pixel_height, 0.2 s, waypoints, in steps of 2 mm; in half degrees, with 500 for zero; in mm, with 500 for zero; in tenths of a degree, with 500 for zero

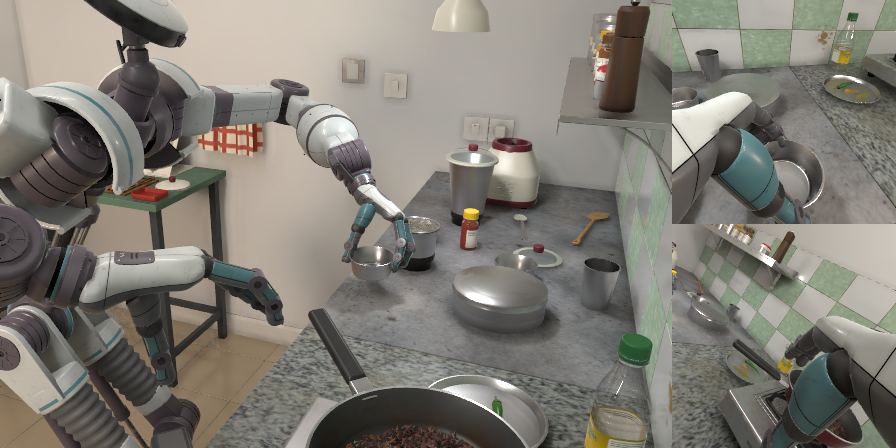R -136 387 614, 45 88 14, 84 -47 27, 119, tips 21 -14 152, 30 130 154, 6 130 155. L 91 539 1180, -21 83 -52, -93 0 37, 84, tips 22 2 155, 31 -104 155, 6 -101 154. Base. Camera 1523, 1 36 93, 100 -1 0

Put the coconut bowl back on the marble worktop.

R215338568t500500500i500500500m500500500 L370272478494499502485t500476502i499518498m500510498 B500500500
